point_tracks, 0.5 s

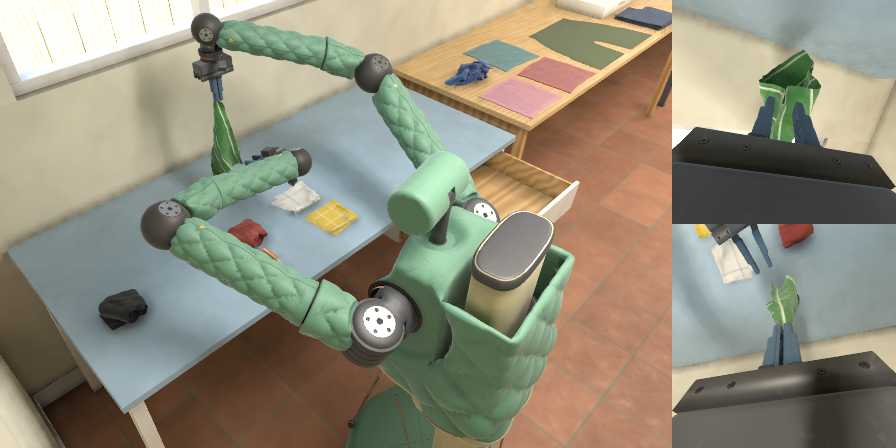R -363 -392 1666, 1 75 66, -72 46 -52, 2. L -275 -207 1779, -77 -9 64, -57 55 -61, 26. Base. Camera 2031, -1 -75 -66
0: (210.8, 58.2, 1.587)
1: (220.0, 94.2, 1.671)
2: (213.9, 96.6, 1.660)
10: (276.6, 160.6, 1.703)
11: (246.4, 163.2, 1.765)
12: (255.7, 156.5, 1.793)
base: (0.000, 0.000, 0.000)

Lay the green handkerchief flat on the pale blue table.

0: (210.8, 58.1, 1.586)
1: (220.4, 94.0, 1.672)
2: (213.5, 96.8, 1.659)
10: (274.7, 160.8, 1.707)
11: (244.9, 163.1, 1.770)
12: (253.7, 156.9, 1.797)
